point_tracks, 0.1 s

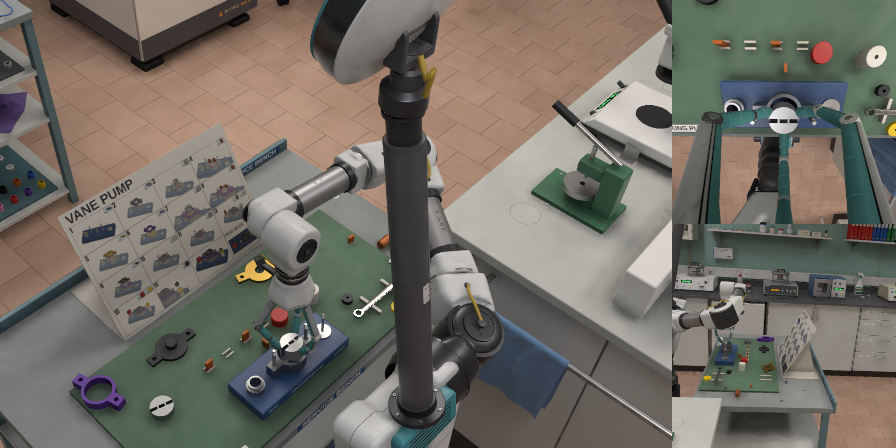R -87 230 1544, -5 70 72, 95 -19 25, 40, tips 0 -27 199, 22 13 199, -24 14 200. Camera 1375, 5 -70 -72
0: (290.8, 302.1, 1.458)
1: (275.5, 344.1, 1.537)
2: (305.3, 336.9, 1.552)
3: (0.000, -0.027, 0.199)
4: (0.022, 0.013, 0.199)
5: (-0.024, 0.014, 0.200)

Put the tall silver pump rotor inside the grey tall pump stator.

0: (290.8, 308.1, 1.471)
1: (279.3, 348.5, 1.551)
2: (301.6, 343.1, 1.563)
3: (0.000, -0.013, 0.195)
4: (0.005, 0.003, 0.194)
5: (-0.005, 0.002, 0.194)
